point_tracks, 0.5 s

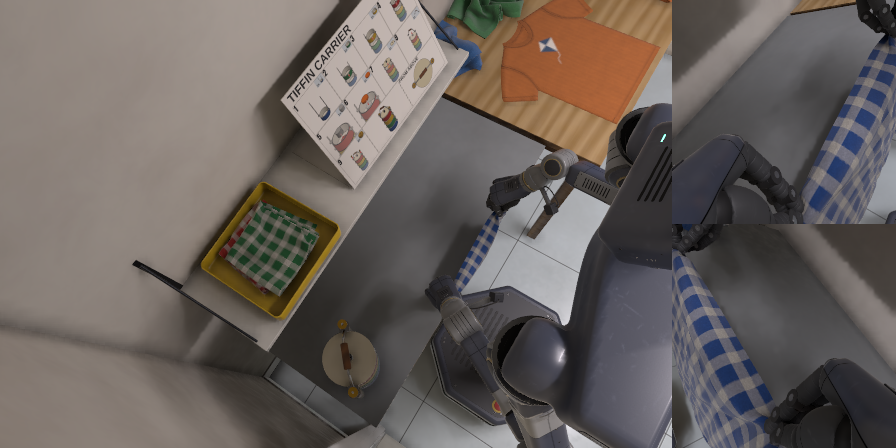R 466 -38 1417, 17 42 89, -99 6 16, 0, tips 14 46 125, 24 50 125, 5 53 126, -10 43 56, -22 41 51. L 308 191 1356, 27 31 91, 40 82 -40, 0, tips 17 -38 125, 23 -46 124, 8 -49 126, -10 -43 56, -22 -41 51. Base. Camera 1484, -13 -34 -93
0: (506.0, 189.3, 1.310)
1: (503.9, 209.4, 1.415)
2: (496.5, 209.9, 1.418)
3: (0.014, 0.046, 0.125)
4: (0.024, 0.050, 0.125)
5: (0.005, 0.053, 0.126)
6: (-0.010, 0.043, 0.056)
7: (-0.022, 0.041, 0.051)
10: (445.8, 284.9, 1.247)
11: (450.8, 297.0, 1.352)
12: (447.1, 290.5, 1.360)
13: (0.017, -0.038, 0.125)
14: (0.023, -0.046, 0.124)
15: (0.008, -0.049, 0.126)
16: (-0.010, -0.043, 0.056)
17: (-0.022, -0.041, 0.051)
base: (0.000, 0.000, 0.000)

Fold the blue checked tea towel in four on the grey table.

0: (499.1, 186.8, 1.323)
1: (496.4, 207.0, 1.429)
2: (489.1, 207.2, 1.432)
3: (0.017, 0.066, 0.117)
4: (0.021, 0.042, 0.122)
5: (0.005, 0.042, 0.121)
6: (-0.011, 0.044, 0.055)
10: (438.5, 282.0, 1.260)
11: (443.4, 293.2, 1.367)
12: (439.6, 286.8, 1.374)
13: (0.017, -0.057, 0.118)
14: (0.021, -0.040, 0.122)
15: (0.006, -0.039, 0.120)
16: (-0.011, -0.043, 0.056)
17: (-0.021, -0.041, 0.051)
